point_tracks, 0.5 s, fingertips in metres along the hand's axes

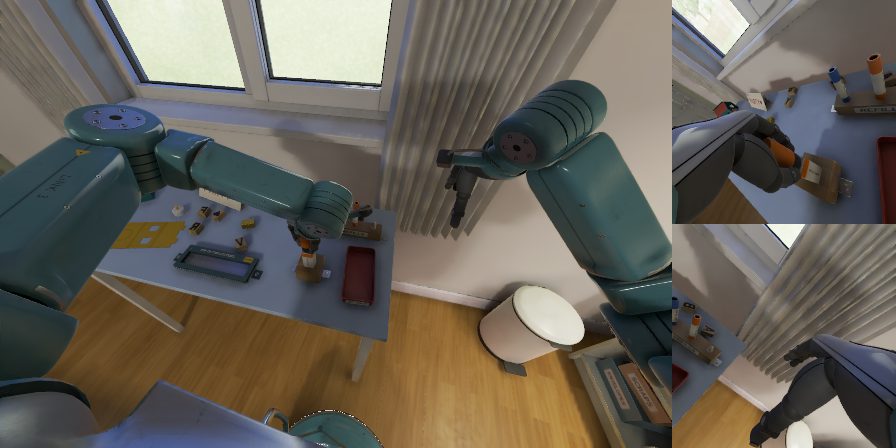R 238 -46 454, 0 69 73, 29 -70 66, 96, tips 15 -12 123, 21 106 124, 4 106 125. L -69 49 537, 0 69 73, 63 56 -53, 20, tips 15 -29 124, 25 -64 125, 5 -64 125. Base. Camera 546, 0 -69 -73
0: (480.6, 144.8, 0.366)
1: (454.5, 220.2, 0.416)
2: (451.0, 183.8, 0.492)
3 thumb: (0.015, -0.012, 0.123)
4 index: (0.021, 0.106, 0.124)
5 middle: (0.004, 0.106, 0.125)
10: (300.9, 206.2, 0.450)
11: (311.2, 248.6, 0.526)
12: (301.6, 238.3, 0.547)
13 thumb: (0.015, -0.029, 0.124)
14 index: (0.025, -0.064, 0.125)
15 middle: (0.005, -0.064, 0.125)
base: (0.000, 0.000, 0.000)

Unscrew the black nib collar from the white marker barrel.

0: (480.7, 144.8, 0.366)
1: (454.5, 220.2, 0.415)
2: (451.1, 183.8, 0.492)
10: (300.5, 206.0, 0.449)
11: (311.3, 249.5, 0.524)
12: (301.1, 237.3, 0.549)
13 thumb: (0.015, -0.026, 0.124)
14 index: (0.025, -0.067, 0.125)
15 middle: (0.005, -0.067, 0.125)
